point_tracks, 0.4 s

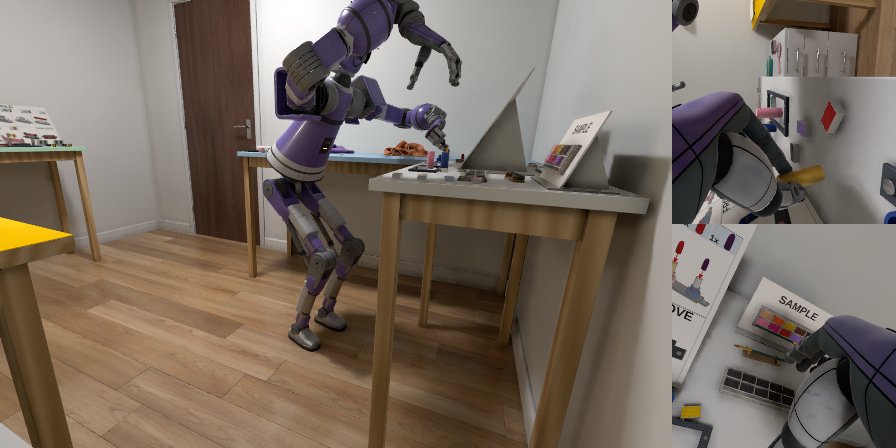R 245 -359 797, -2 97 26, 78 18 -60, 96, tips 15 -12 123, 21 106 124, 4 106 125, -13 107 122. L 415 -286 1189, 42 80 -43, 79 -8 61, 2, tips 18 -36 125, 16 -61 125, 7 -45 63, -10 -43 55. Base. Camera 929, 2 -97 -26
0: (436.3, 29.2, 0.766)
1: (410.1, 84.1, 0.831)
2: (454.2, 80.0, 0.762)
3: (0.015, -0.012, 0.123)
4: (0.021, 0.106, 0.124)
5: (0.004, 0.106, 0.125)
6: (-0.013, 0.107, 0.122)
10: (426.9, 126.7, 1.241)
11: (445.9, 147.8, 1.196)
12: (442.6, 147.5, 1.182)
13: (0.018, -0.036, 0.125)
14: (0.016, -0.061, 0.125)
15: (0.007, -0.045, 0.063)
16: (-0.010, -0.043, 0.055)
base: (0.000, 0.000, 0.000)

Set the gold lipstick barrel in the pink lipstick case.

0: (436.2, 29.2, 0.766)
1: (410.1, 84.2, 0.831)
2: (454.1, 80.1, 0.762)
10: (425.8, 127.9, 1.245)
11: (445.4, 147.7, 1.195)
12: (442.1, 147.8, 1.184)
13: (0.017, -0.046, 0.121)
14: (0.017, -0.051, 0.123)
